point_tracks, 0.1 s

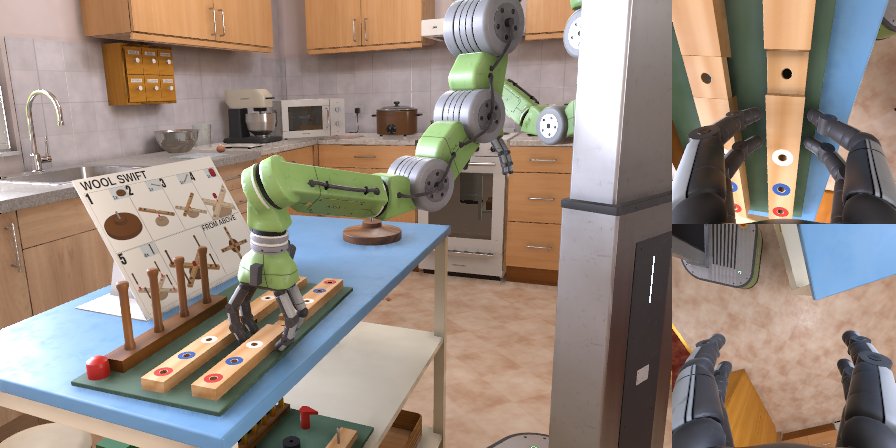R 447 -168 1695, 0 98 22, -76 -14 64, 126, tips 18 -74 147, 18 74 147, -18 74 147, -18 -74 147. L -115 183 929, -6 96 26, 93 15 -34, 51, tips 18 33 147, 18 -33 147, -18 -33 147, -18 33 147. Base. Camera 1209, -3 -97 -22
0: (485.7, 126.7, 1.669)
1: (506.5, 169.0, 1.648)
2: (461.6, 165.2, 1.742)
3: (0.018, -0.074, 0.147)
4: (0.018, 0.074, 0.147)
5: (-0.018, 0.074, 0.147)
6: (-0.018, -0.074, 0.147)
10: (267.6, 265.2, 0.898)
11: (284.6, 338.5, 0.917)
12: (246.5, 329.3, 0.941)
13: (0.018, 0.033, 0.147)
14: (0.018, -0.033, 0.147)
15: (-0.018, -0.033, 0.147)
16: (-0.018, 0.033, 0.147)
base: (0.000, 0.000, 0.000)

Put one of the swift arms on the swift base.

0: (485.6, 126.5, 1.668)
1: (506.4, 168.9, 1.648)
2: (461.5, 165.0, 1.741)
10: (267.6, 266.2, 0.897)
11: (281.1, 338.6, 0.919)
12: (249.8, 330.9, 0.939)
13: (0.018, 0.024, 0.147)
14: (0.018, -0.024, 0.147)
15: (-0.018, -0.024, 0.147)
16: (-0.018, 0.025, 0.147)
